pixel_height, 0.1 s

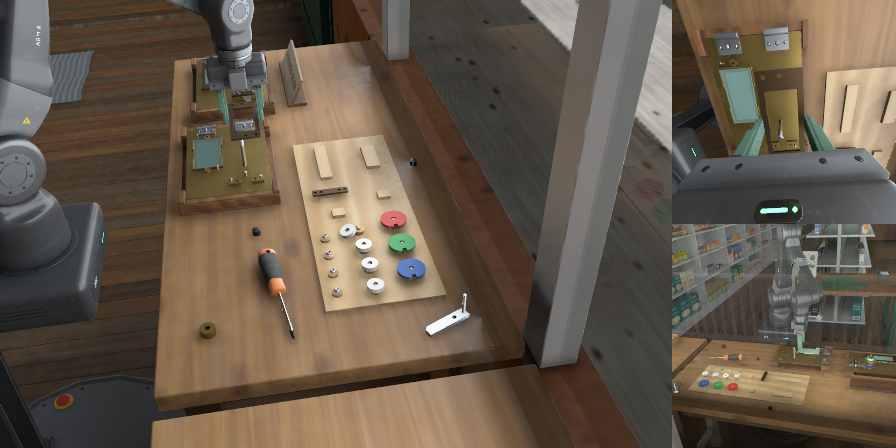R -217 699 1269, 1 100 0, 99 0 16, 57. Base. Camera 815, -3 61 79, 100 4 0

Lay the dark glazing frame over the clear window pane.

R216118107501501500492
